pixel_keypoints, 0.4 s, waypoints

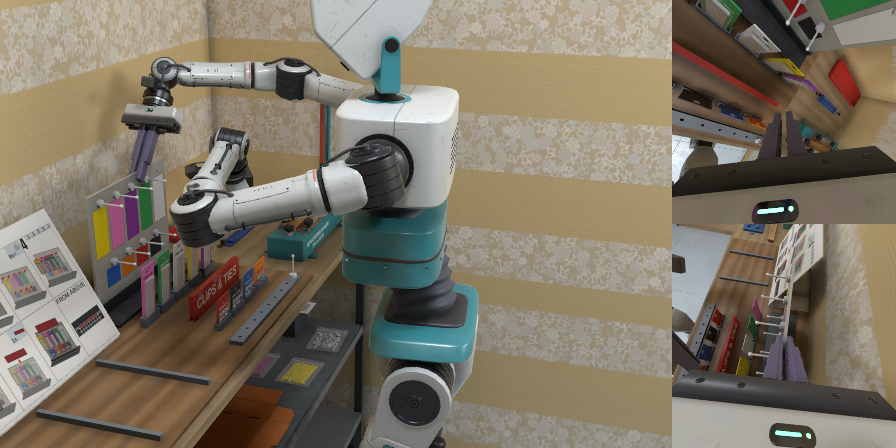R -448 -109 1875, -19 94 -28, -96 -11 27, 6. L -238 -6 1902, -9 61 79, -42 -74 52, 9. Base. Camera 1623, 1 -94 -34

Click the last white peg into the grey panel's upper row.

R315361502306435503299434502 L408471522421518518429530513 B500500500
